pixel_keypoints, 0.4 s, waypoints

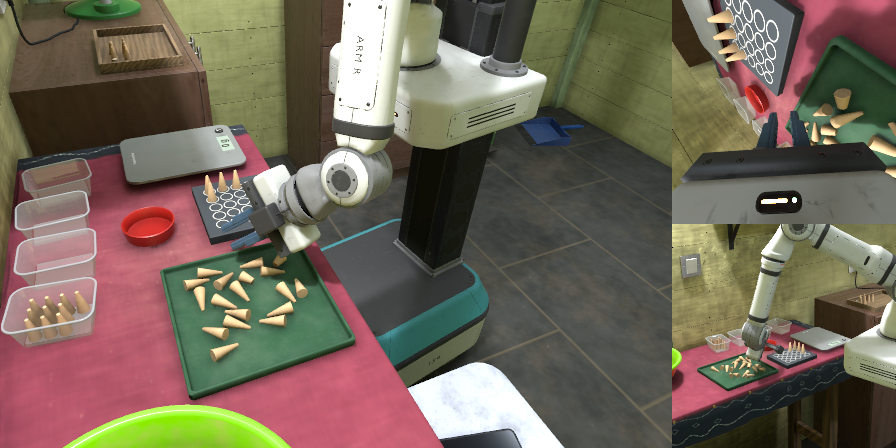R -145 14 700, -76 33 56, 46 88 10, 18. Base. Camera 506, 4 -78 -62

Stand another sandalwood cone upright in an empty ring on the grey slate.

R453521420394545447391582411 B500500500
